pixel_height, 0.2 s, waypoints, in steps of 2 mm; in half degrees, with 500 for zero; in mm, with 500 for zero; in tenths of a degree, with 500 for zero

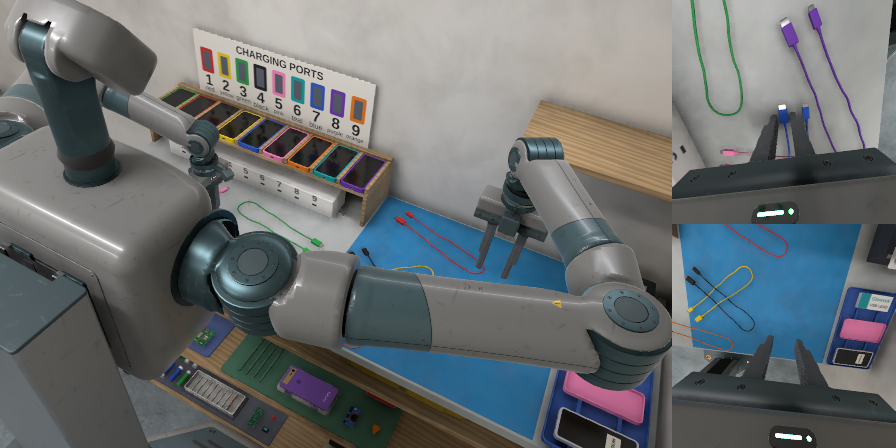R 359 741 695, 0 100 0, 88 0 -48, 40. L -277 977 1047, -1 100 0, -50 0 -87, 22. Base. Camera 1839, 4 68 73, 100 -6 0

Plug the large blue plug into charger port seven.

R493265549500500500500 L210217431500500500478 B500500500
